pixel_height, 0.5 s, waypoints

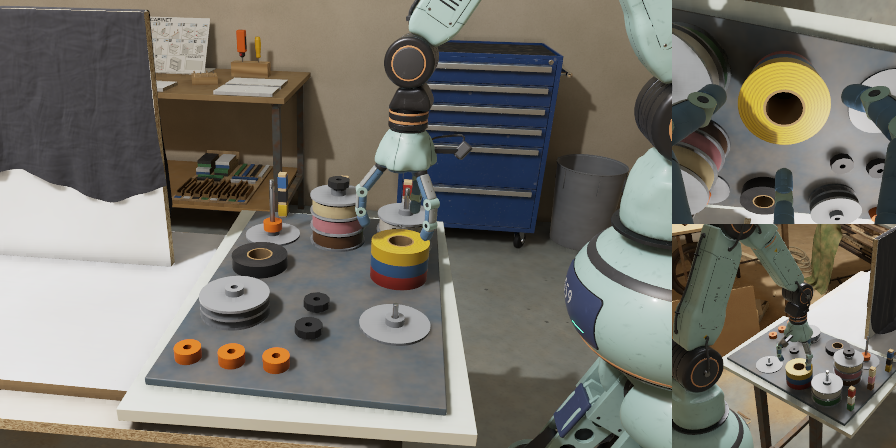R 114 382 888, 0 100 0, -46 0 -89, 103, tips 0 -59 146, 51 30 147, -51 30 147. Base. Camera 554, 1 41 91, 100 -2 0

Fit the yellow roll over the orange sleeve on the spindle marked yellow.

R400235142500500500488t500508500i496498500m505497500 B500500500
